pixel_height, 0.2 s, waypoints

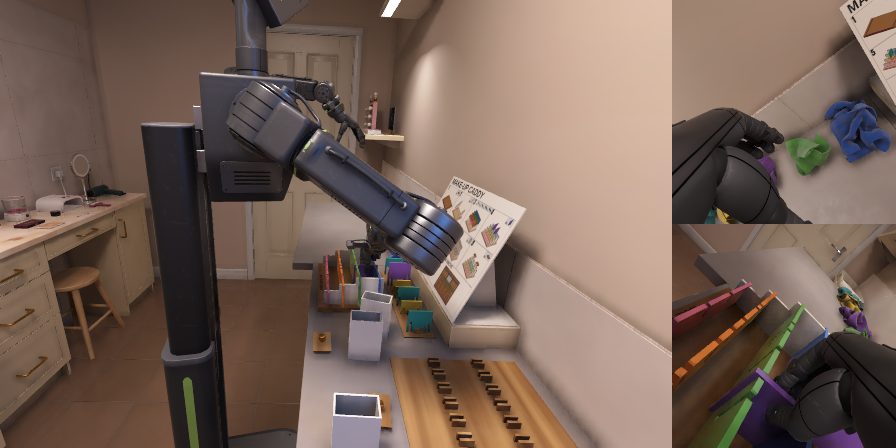R 106 413 875, 0 99 12, -8 -12 99, 0, tips 12 33 104, 20 45 106, 4 45 105, -9 35 47, -18 35 43. L 53 81 1222, 0 100 0, -97 0 -23, 81, tips 13 10 103, 18 -89 104, 3 -89 105, -11 -90 102, -24 -88 86. Base. Camera 497, 1 30 95, 100 -4 0

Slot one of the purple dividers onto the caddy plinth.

R365268084500500500501t500499500i499501499m500501499r500500500l500500500 L349144417 B500500500
